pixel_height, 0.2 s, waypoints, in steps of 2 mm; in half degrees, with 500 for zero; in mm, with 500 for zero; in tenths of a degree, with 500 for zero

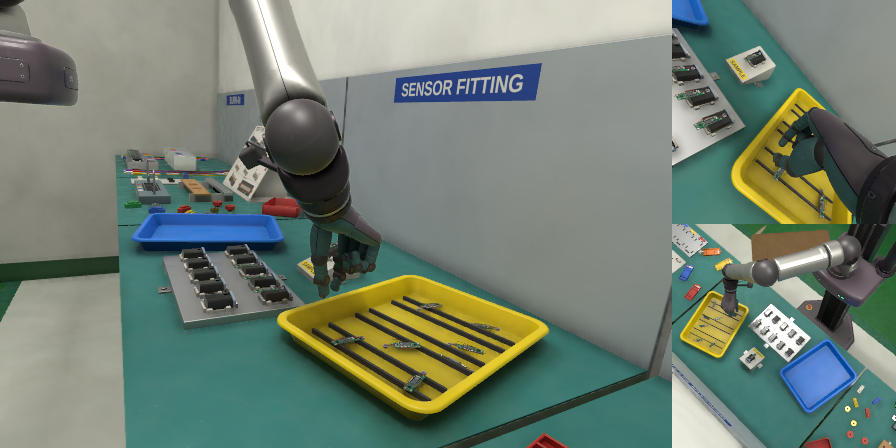R 9 219 554, -6 100 6, 59 -1 81, 3, tips 15 34 124, 16 60 125, 6 44 74, -10 40 67, -21 39 59. Base. Camera 1096, 2 23 97, 100 -7 0

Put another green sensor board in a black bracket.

R344294437501541503501t500500500i500500500m500500500r500500500l500500501 B500500500
